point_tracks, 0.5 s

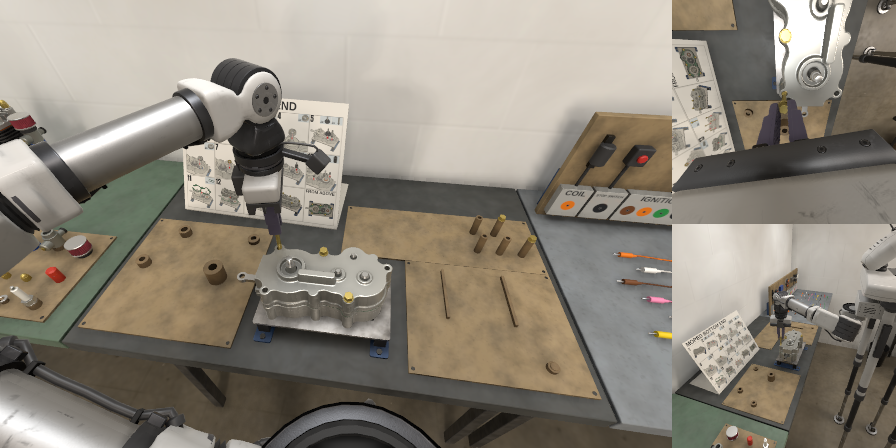R -105 -1 527, 1 71 71, 9 70 -71, 12. Base. Camera 1388, 0 -70 -71
0: (261.3, 163.8, 0.443)
1: (274.4, 216.3, 0.538)
2: (273.4, 229.3, 0.516)
base: (0.000, 0.000, 0.000)

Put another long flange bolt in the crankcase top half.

0: (265.0, 183.3, 0.467)
1: (276.7, 232.6, 0.558)
2: (276.2, 240.8, 0.544)
